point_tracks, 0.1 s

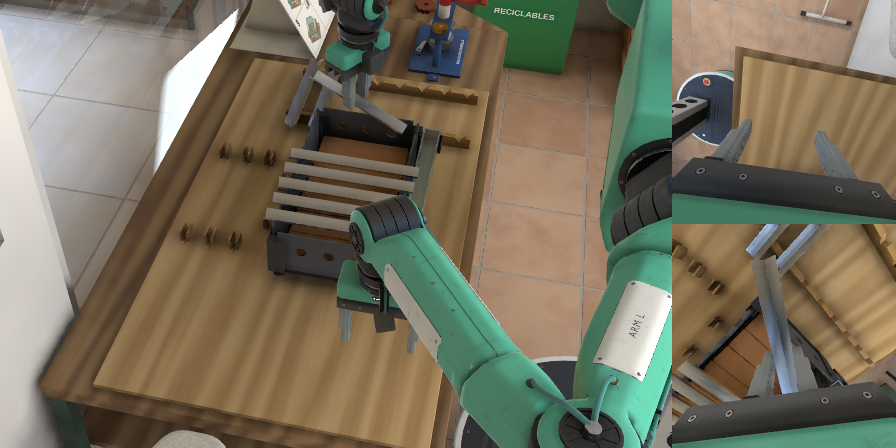R 35 -222 1592, -2 70 71, 71 -49 51, 23. L 59 154 1235, -1 71 70, -98 -16 14, 80. Base. Camera 1121, 2 -71 -71
0: (357.5, 38.8, 1.507)
1: (346.1, 101.9, 1.582)
2: (363.4, 91.7, 1.603)
10: (382.3, 277.3, 1.151)
11: (342.1, 329.5, 1.242)
12: (414.0, 342.5, 1.228)
base: (0.000, 0.000, 0.000)

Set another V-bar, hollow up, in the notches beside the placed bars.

0: (358.3, 47.1, 1.488)
1: (352.1, 108.4, 1.567)
2: (358.9, 102.8, 1.579)
10: (382.4, 277.2, 1.151)
11: (342.2, 329.5, 1.242)
12: (414.1, 342.6, 1.228)
